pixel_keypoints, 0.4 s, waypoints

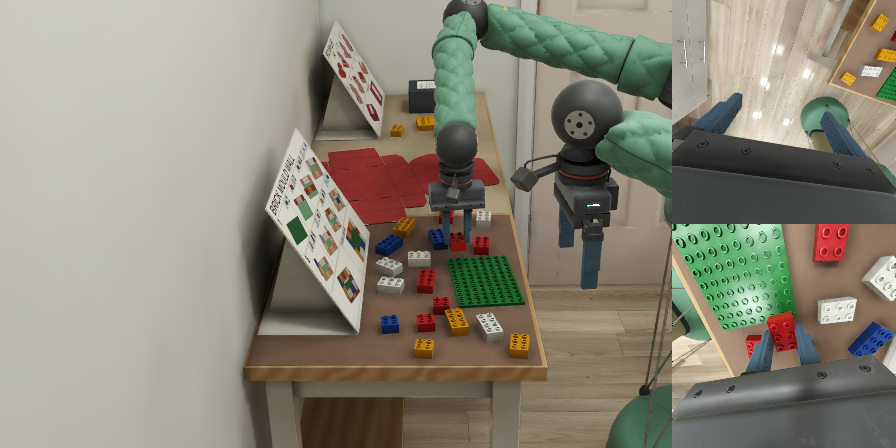R 256 28 1845, 6 90 43, -100 7 1, 30. L 333 48 1202, 6 90 43, -1 -43 90, 110. Camera 894, -6 -90 -43

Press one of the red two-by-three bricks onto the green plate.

R618455488623533489613534489 L743429501727518501751582500
